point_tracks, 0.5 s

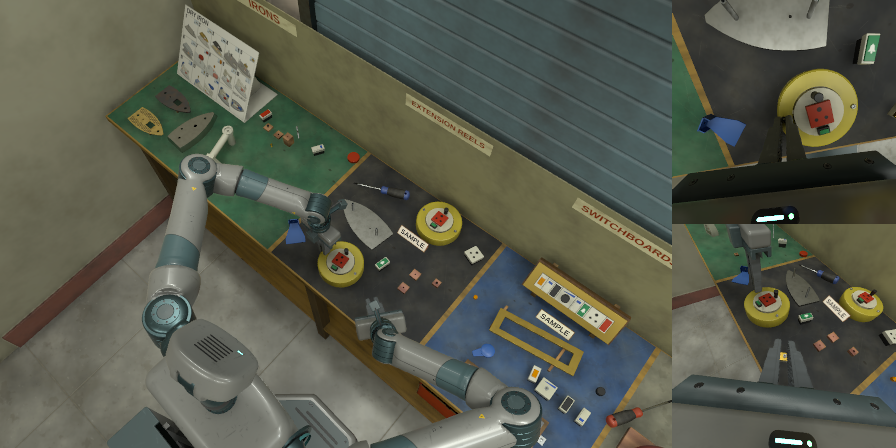R 106 230 1606, -8 -27 96, 98 -17 4, 12. L -37 81 1785, 6 48 87, 70 60 -38, 7. Camera 1657, -6 -48 -88
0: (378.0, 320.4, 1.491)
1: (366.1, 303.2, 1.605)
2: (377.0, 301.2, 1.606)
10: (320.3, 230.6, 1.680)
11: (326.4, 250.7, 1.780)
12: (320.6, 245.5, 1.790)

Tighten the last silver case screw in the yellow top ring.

0: (378.0, 320.4, 1.491)
1: (366.0, 303.2, 1.605)
2: (376.9, 301.2, 1.606)
10: (320.1, 228.6, 1.684)
11: (322.2, 248.9, 1.784)
12: (324.3, 243.6, 1.793)
